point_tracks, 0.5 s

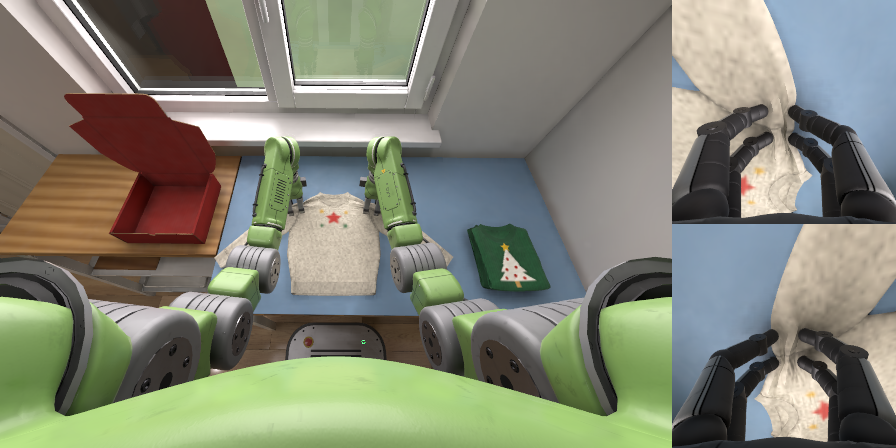R 126 -68 863, 0 47 88, -17 87 -47, 21, tips 18 -13 146, 18 24 147, -18 24 147, -18 -14 147. L -141 -68 863, 0 47 88, -18 -87 47, 22, tips 18 12 147, 18 -26 147, -18 -21 147, -18 13 147. Base. Head 0 62. Camera 746, 0 -47 -88
0: (375.8, 182.7, 0.757)
1: (371.3, 198.9, 0.872)
2: (370.1, 208.6, 0.853)
3: (0.018, -0.013, 0.146)
4: (0.018, 0.024, 0.147)
5: (-0.018, 0.024, 0.147)
6: (-0.018, -0.014, 0.147)
10: (289.4, 182.6, 0.757)
11: (294.5, 198.8, 0.873)
12: (295.7, 208.6, 0.853)
13: (0.018, 0.012, 0.147)
14: (0.018, -0.026, 0.147)
15: (-0.018, -0.021, 0.147)
16: (-0.018, 0.013, 0.147)
base: (0.000, 0.000, 0.000)
head: (0.000, 1.082)

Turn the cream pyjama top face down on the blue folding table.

0: (375.8, 183.1, 0.760)
1: (371.3, 200.0, 0.873)
2: (370.3, 207.7, 0.858)
3: (0.018, -0.004, 0.146)
5: (-0.018, 0.022, 0.146)
6: (-0.018, -0.004, 0.147)
10: (289.4, 183.0, 0.760)
11: (294.6, 200.1, 0.874)
12: (295.6, 207.5, 0.859)
13: (0.018, 0.002, 0.147)
14: (0.018, -0.024, 0.147)
15: (-0.018, -0.014, 0.147)
16: (-0.018, 0.004, 0.147)
